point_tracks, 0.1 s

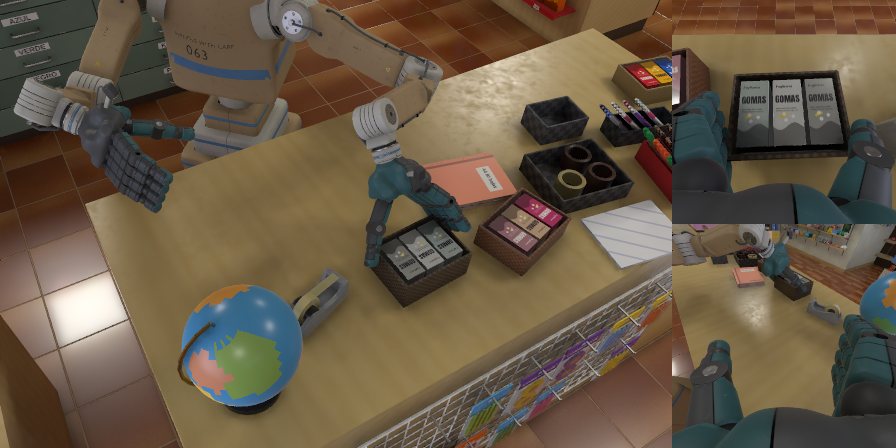R -340 -131 1211, 89 39 24, -12 70 -70, 156, tips 0 -96 181, 43 93 184, 14 93 184, -14 93 184, -43 93 184. L 168 32 1253, 33 93 18, -86 38 -35, 156, tips 0 111 171, 43 -98 181, 14 -98 181, -14 -98 181, -43 -98 181. Camera 1034, 3 -65 -76
0: (111.5, 133.8, 1.181)
1: (181.8, 133.5, 1.272)
2: (154.4, 187.5, 1.149)
3: (0.000, -0.096, 0.181)
4: (0.043, 0.093, 0.184)
5: (0.014, 0.093, 0.184)
6: (-0.014, 0.093, 0.184)
7: (-0.043, 0.093, 0.184)
10: (396.8, 185.1, 1.231)
11: (379.8, 254.6, 1.222)
12: (447.3, 222.6, 1.284)
13: (0.000, 0.111, 0.171)
14: (0.043, -0.098, 0.181)
15: (0.014, -0.098, 0.181)
16: (-0.014, -0.098, 0.181)
17: (-0.043, -0.098, 0.181)

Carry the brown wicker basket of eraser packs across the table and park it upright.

0: (111.4, 133.8, 1.181)
1: (181.8, 133.5, 1.272)
2: (154.4, 187.6, 1.149)
10: (396.6, 184.0, 1.229)
11: (379.7, 253.6, 1.220)
12: (447.4, 221.5, 1.281)
13: (0.000, 0.112, 0.169)
14: (0.043, -0.101, 0.179)
15: (0.014, -0.101, 0.179)
16: (-0.014, -0.101, 0.179)
17: (-0.043, -0.101, 0.179)
